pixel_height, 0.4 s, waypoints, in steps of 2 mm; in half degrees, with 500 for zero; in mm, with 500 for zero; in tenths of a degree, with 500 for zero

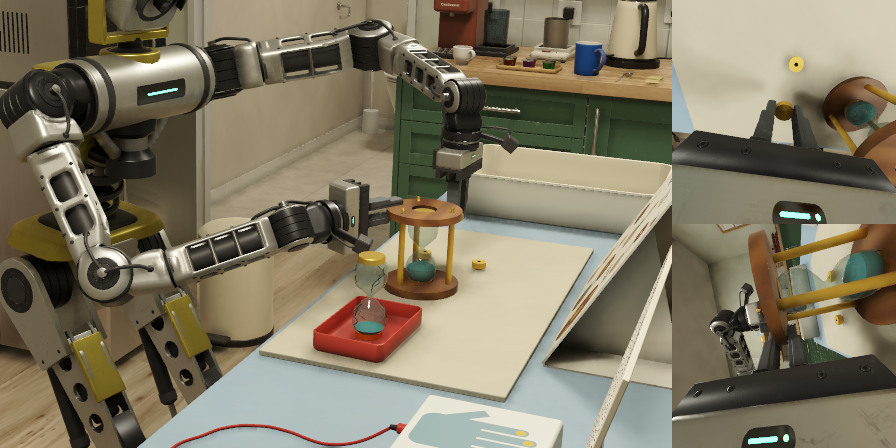R 111 512 1775, 79 0 62, 0 100 0, 12. L 228 550 1888, 0 100 0, -44 0 -90, 23. Base. Camera 1451, 1 29 96, 100 -3 0

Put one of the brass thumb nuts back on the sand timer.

R393207470500500500488 L453168492501399500477 B500500500
